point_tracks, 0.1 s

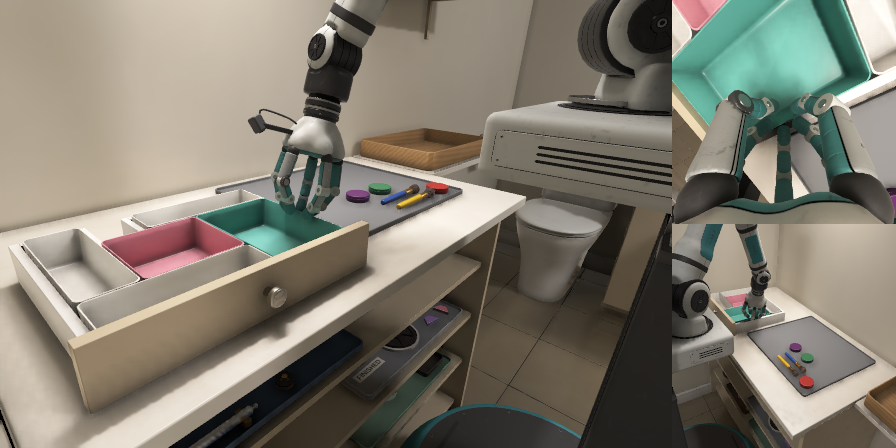R -61 -28 667, -23 96 16, 58 1 82, 24, tips 0 -23 146, 23 -5 146, 12 15 146, -11 15 145, -22 -6 147. Base. Camera 1103, 4 -92 -38
0: (315.1, 136.1, 0.648)
1: (290.5, 205.7, 0.649)
2: (307.5, 206.8, 0.685)
3: (0.000, -0.023, 0.146)
4: (0.023, -0.005, 0.146)
5: (0.012, 0.015, 0.146)
6: (-0.011, 0.015, 0.145)
7: (-0.022, -0.006, 0.147)
base: (0.000, 0.000, 0.000)

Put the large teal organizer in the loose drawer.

0: (315.1, 136.7, 0.648)
1: (289.4, 206.2, 0.647)
2: (308.6, 207.3, 0.688)
3: (0.000, -0.022, 0.146)
4: (0.020, -0.005, 0.147)
5: (0.015, 0.019, 0.147)
6: (-0.014, 0.020, 0.148)
7: (-0.020, -0.006, 0.147)
